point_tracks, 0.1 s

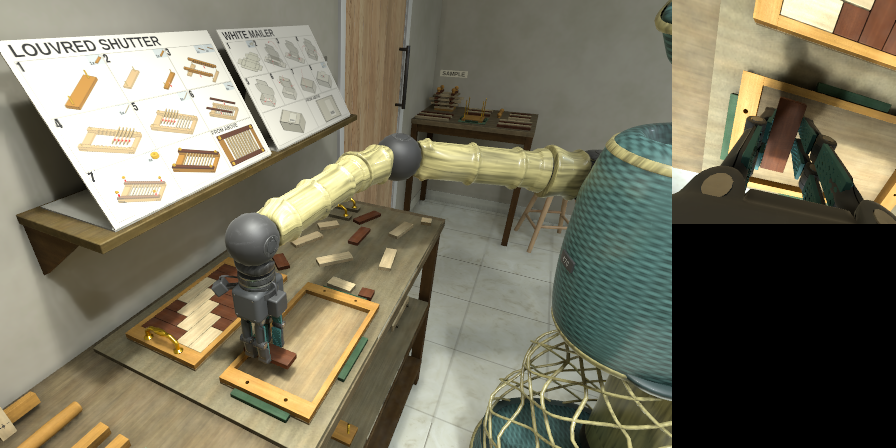R -136 227 756, 0 88 48, 45 -43 78, 32. Camera 634, 0 -88 -47
0: (257.9, 292.3, 0.699)
1: (255.4, 351.6, 0.736)
2: (271.7, 333.4, 0.777)

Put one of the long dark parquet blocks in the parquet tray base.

0: (251.1, 301.8, 0.687)
1: (253.5, 355.6, 0.737)
2: (260.0, 348.3, 0.752)
